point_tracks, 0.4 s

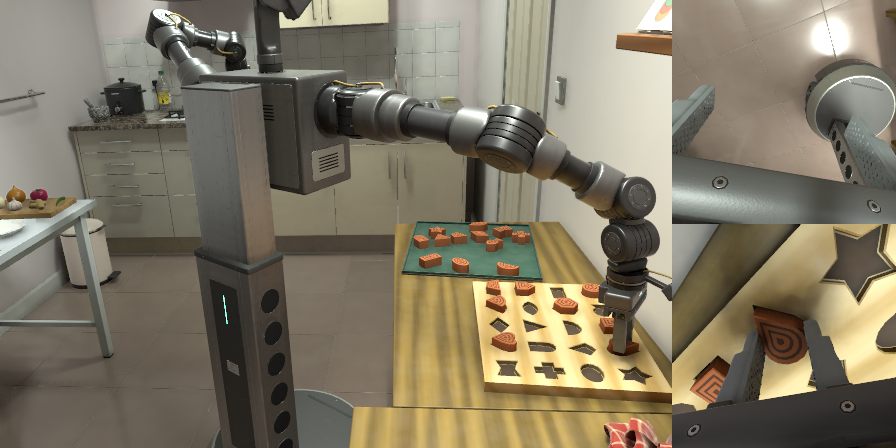R 557 227 1094, 10 94 31, -65 30 -70, 34. L -334 -344 2020, 5 94 34, 76 18 -62, 110. Base. Camera 1433, -5 -94 -34
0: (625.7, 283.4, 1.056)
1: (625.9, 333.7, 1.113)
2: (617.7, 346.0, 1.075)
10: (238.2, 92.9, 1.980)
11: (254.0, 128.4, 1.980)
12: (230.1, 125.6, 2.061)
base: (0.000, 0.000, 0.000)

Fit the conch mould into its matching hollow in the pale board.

0: (625.7, 283.5, 1.056)
1: (626.8, 332.4, 1.117)
2: (616.7, 347.5, 1.071)
10: (238.2, 92.9, 1.980)
11: (253.9, 128.4, 1.980)
12: (230.1, 125.7, 2.061)
